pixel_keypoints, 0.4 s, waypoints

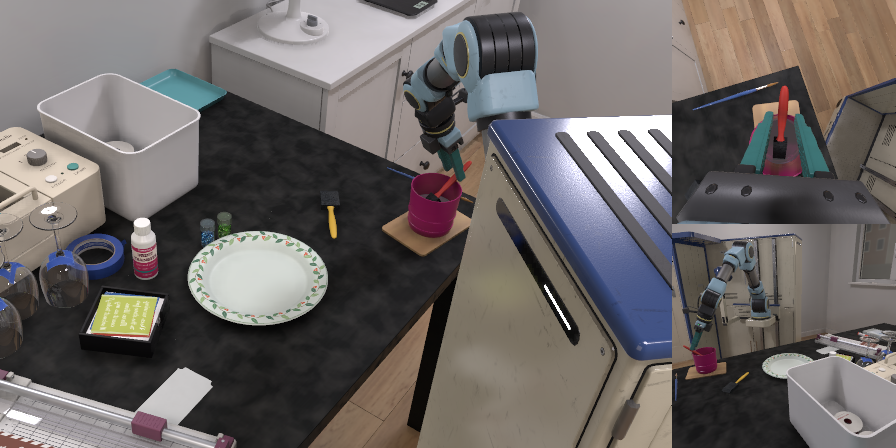R 245 -112 1631, 32 57 76, 54 55 -64, 31. Camera 1032, 8 -78 -62

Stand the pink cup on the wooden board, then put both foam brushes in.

R597345479599393482617411483
